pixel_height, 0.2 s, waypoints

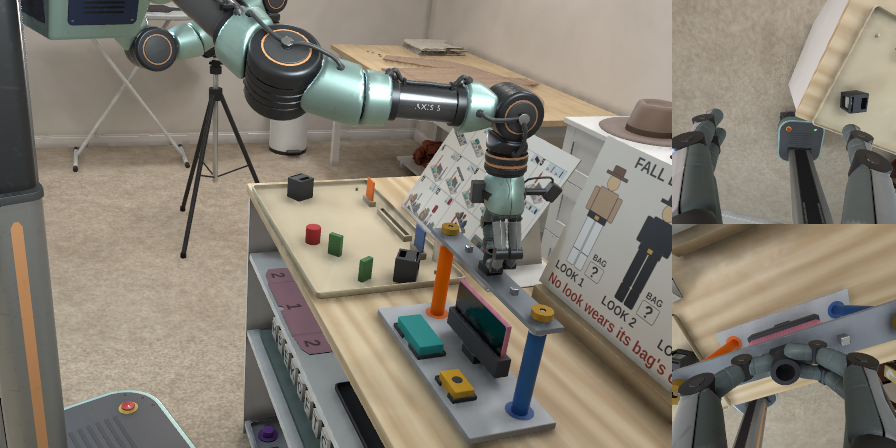R 277 461 920, 7 100 -2, 5 -2 -100, 14, tips 0 -17 129, 12 8 128, -12 18 130. L -145 426 1719, 0 100 0, 61 0 -79, 126, tips 0 75 145, 12 -74 147, -12 -74 147. Base. Camera 643, 3 41 91, 100 -8 0

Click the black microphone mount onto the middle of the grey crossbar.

R495261186500500499486t500519486i500489492m500479490 L264092218500500500500 B500500500
